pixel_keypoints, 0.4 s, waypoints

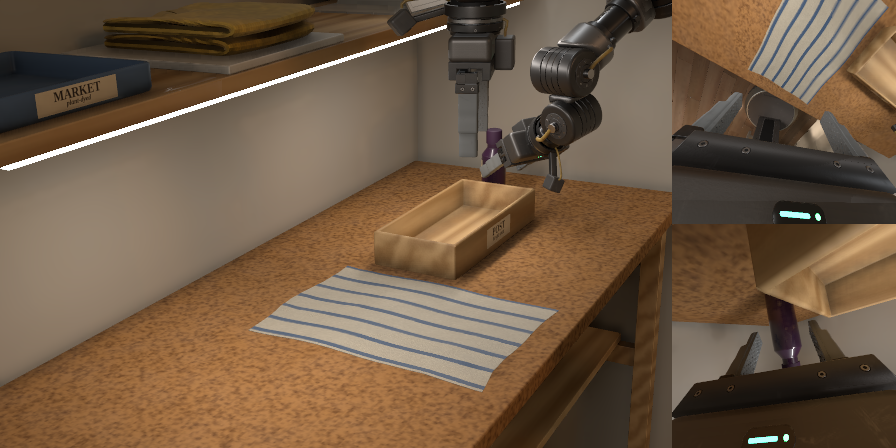R 300 -102 1714, -36 32 87, -88 20 -44, 66. L 163 -107 1132, 4 94 33, 24 -33 91, 110. Base. Camera 560, -4 -94 -33

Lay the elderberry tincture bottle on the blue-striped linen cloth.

R693383517676415516638427516 L637210499 B500500500
